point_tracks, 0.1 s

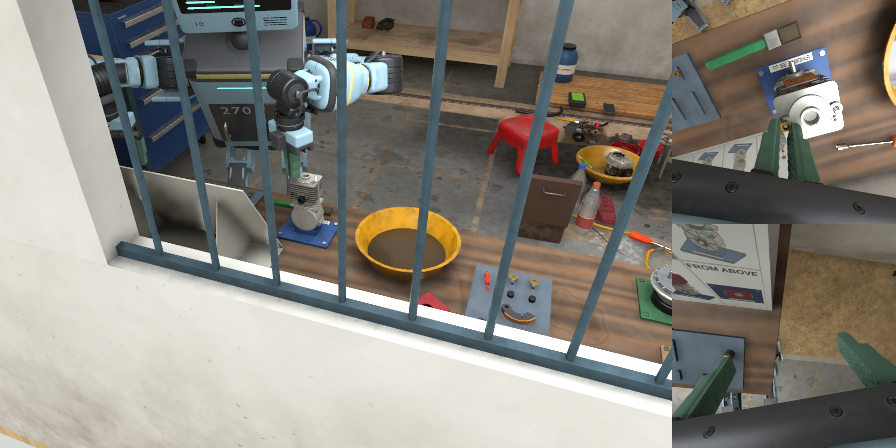R -545 -163 1363, 0 79 61, -100 0 0, 110. L -102 -124 1287, 1 81 59, 64 45 -63, 10. Base. Camera 846, -1 -80 -60
0: (106.4, 114.9, 1.290)
1: (144.6, 158.3, 1.363)
2: (93.1, 158.5, 1.363)
10: (289.0, 124.9, 1.216)
11: (295.8, 173.3, 1.278)
12: (288.5, 168.4, 1.296)
base: (0.000, 0.000, 0.000)

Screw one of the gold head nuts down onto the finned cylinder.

0: (106.4, 114.7, 1.290)
1: (144.6, 158.2, 1.363)
2: (93.1, 158.4, 1.363)
10: (289.3, 124.6, 1.216)
11: (294.7, 172.3, 1.281)
12: (289.7, 169.0, 1.293)
